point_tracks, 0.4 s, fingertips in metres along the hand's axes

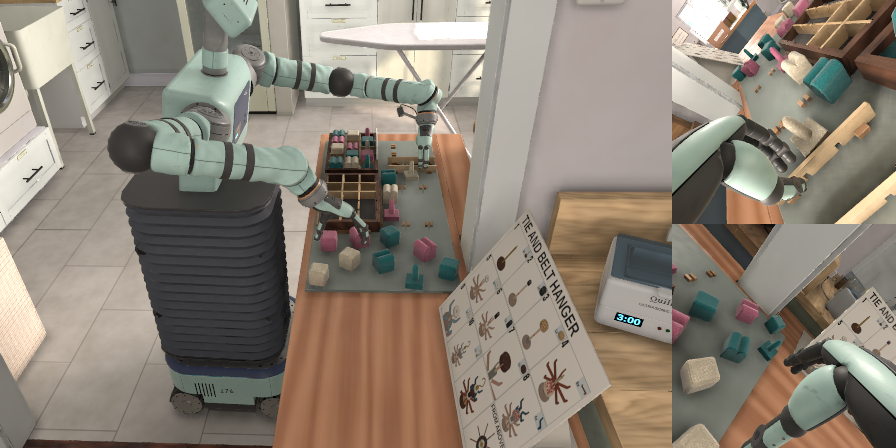R 10 28 1199, 2 82 57, 100 2 -8, 81, tips 13 -10 103, 18 89 104, 3 90 105. L 258 -184 1676, 3 82 57, 4 -57 82, 16, tips 13 -25 105, 18 -54 105, 3 -54 105. Base. Camera 849, -3 -82 -57
0: (338.3, 188.4, 1.130)
1: (316.2, 235.5, 1.202)
2: (362.8, 236.8, 1.195)
3 thumb: (0.013, -0.010, 0.103)
4 index: (0.018, 0.089, 0.104)
5 middle: (0.003, 0.090, 0.105)
10: (423.0, 125.3, 1.607)
11: (420.0, 159.1, 1.691)
12: (421.0, 164.9, 1.661)
13 thumb: (0.013, -0.025, 0.105)
14 index: (0.018, -0.054, 0.105)
15 middle: (0.003, -0.054, 0.105)
base: (0.000, 0.000, 0.000)

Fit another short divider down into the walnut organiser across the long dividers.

0: (338.4, 188.4, 1.130)
1: (316.2, 235.6, 1.202)
2: (362.8, 236.8, 1.195)
10: (423.0, 129.2, 1.614)
11: (419.8, 163.8, 1.692)
12: (420.5, 167.6, 1.672)
13 thumb: (0.013, -0.031, 0.104)
14 index: (0.018, -0.047, 0.105)
15 middle: (0.003, -0.046, 0.105)
